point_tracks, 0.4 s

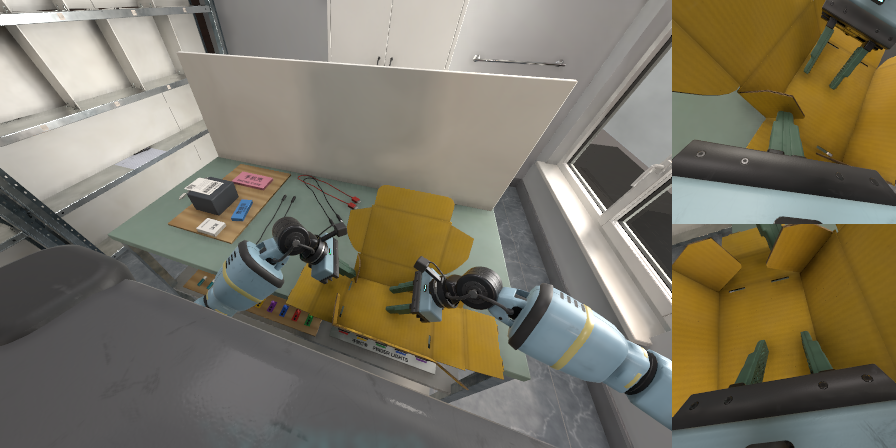R 151 198 587, -64 35 68, 33 -68 66, 47. L 39 132 604, 67 51 54, 2 71 -70, 0. Base. Camera 1426, 0 -70 -71
0: (435.9, 292.1, 0.505)
1: (390.3, 310.4, 0.565)
2: (394.3, 287.4, 0.609)
10: (317.8, 252.3, 0.539)
11: (349.5, 275.3, 0.597)
12: (349.1, 268.9, 0.611)
base: (0.000, 0.000, 0.000)

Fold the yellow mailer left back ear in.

0: (434.3, 294.9, 0.510)
1: (389.6, 313.0, 0.571)
2: (393.7, 289.9, 0.614)
10: (333.6, 258.7, 0.550)
11: (364.2, 278.2, 0.610)
12: (362.8, 271.8, 0.625)
